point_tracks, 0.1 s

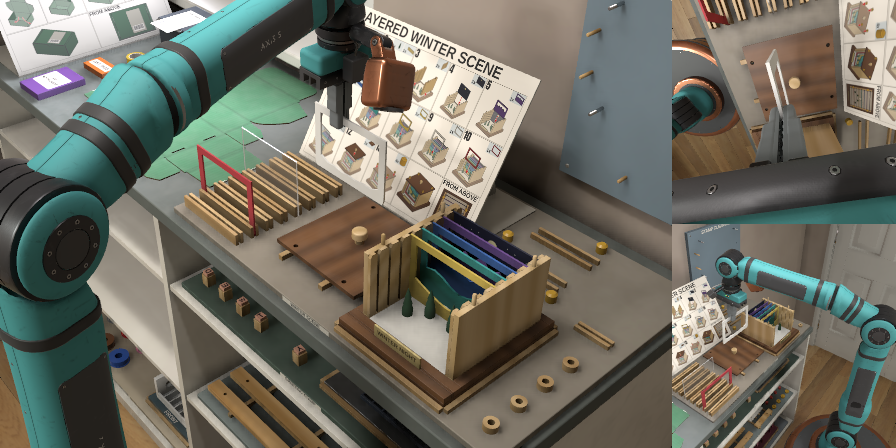R 5 -157 1287, 0 81 59, 76 -38 53, 2. Base. Camera 875, -1 -81 -58
0: (338.8, 42.0, 1.216)
1: (332.9, 119.6, 1.281)
2: (344.0, 115.0, 1.293)
base: (0.000, 0.000, 0.000)

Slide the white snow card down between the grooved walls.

0: (365.6, 54.2, 1.163)
1: (359.0, 134.6, 1.227)
2: (369.5, 130.0, 1.238)
